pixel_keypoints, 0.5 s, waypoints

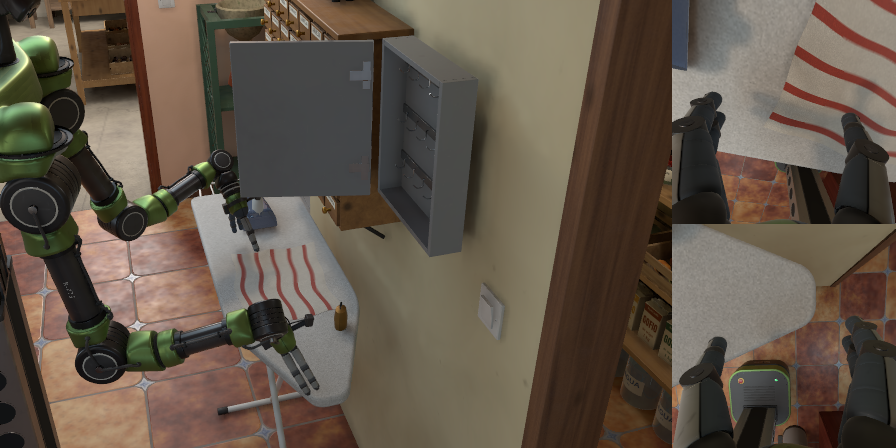R -83 333 1690, 37 74 56, 35 45 -82, 126, tips 0 -75 146, 12 74 147, -12 74 147. L -273 39 2205, 18 83 52, 48 39 -79, 126, tips 0 75 145, 12 -74 147, -12 -74 147. Camera 2075, 0 -87 -50

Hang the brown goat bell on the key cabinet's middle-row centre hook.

R442661500454683500473740500 L400468500419532500401504500
